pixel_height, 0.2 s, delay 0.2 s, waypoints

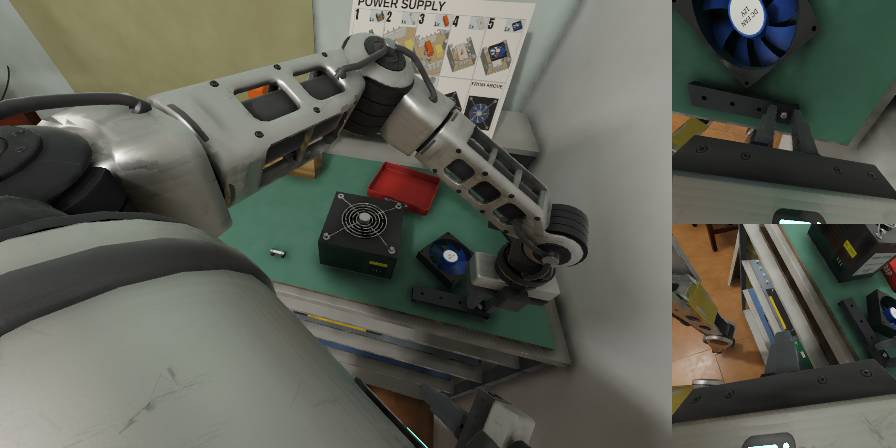R 142 477 53, -43 63 65, 45 -47 76, 0. L 267 469 193, 0 100 0, 97 0 -25, 21. Base. Head 44 51. Camera 506, 0 78 63, 100 0 0

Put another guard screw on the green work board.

R428393029500500500501 L483300047500499500500 B500500500 E500500
